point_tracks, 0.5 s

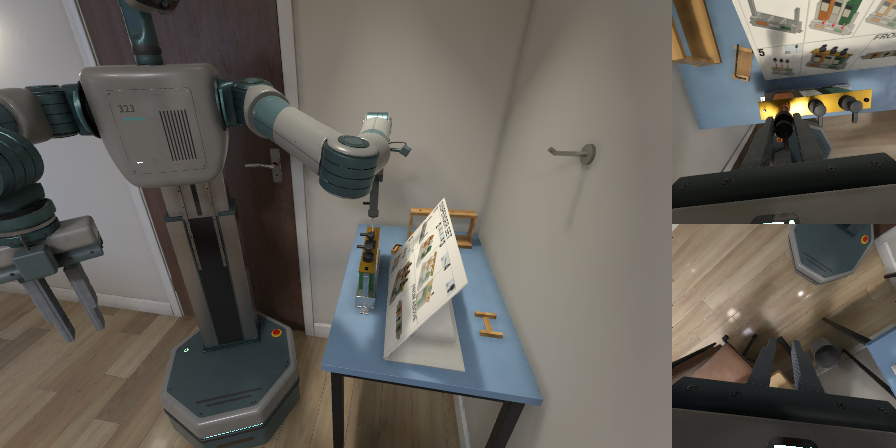R -391 157 482, 2 87 48, 82 -29 49, 26. L 120 -46 990, 2 88 48, -15 48 -87, 32. Base. Camera 1431, -1 -88 -48
0: (45.8, 261.4, 0.424)
1: (63.3, 331.6, 0.471)
2: (100.0, 318.2, 0.493)
10: (374.2, 172.4, 0.932)
11: (372.3, 212.3, 0.967)
12: (373.1, 205.1, 1.012)
base: (0.000, 0.000, 0.000)

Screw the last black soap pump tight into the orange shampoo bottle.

0: (45.9, 261.4, 0.424)
1: (63.4, 331.5, 0.471)
2: (100.1, 318.1, 0.493)
10: (373.1, 187.9, 0.956)
11: (371.7, 223.8, 1.004)
12: (372.0, 220.9, 1.022)
